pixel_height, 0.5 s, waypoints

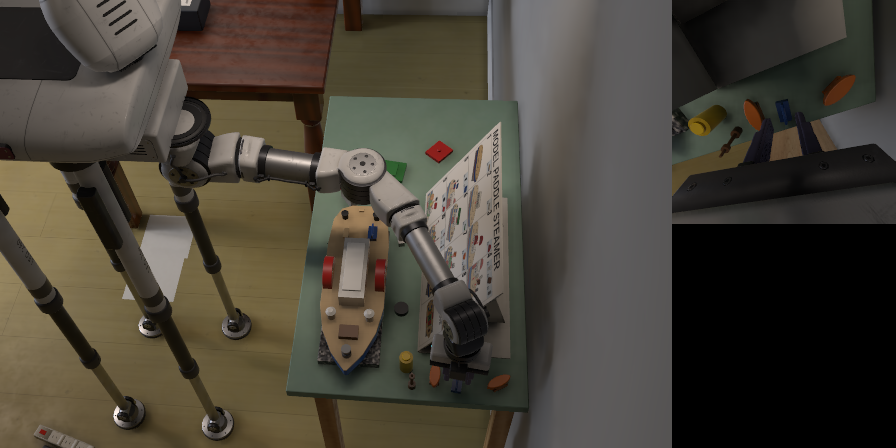R 140 1478 675, 0 100 0, 97 0 -23, 32. Base. Camera 1528, -6 81 58, 100 7 0

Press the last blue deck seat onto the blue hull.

R457376039500500499500 B500500501
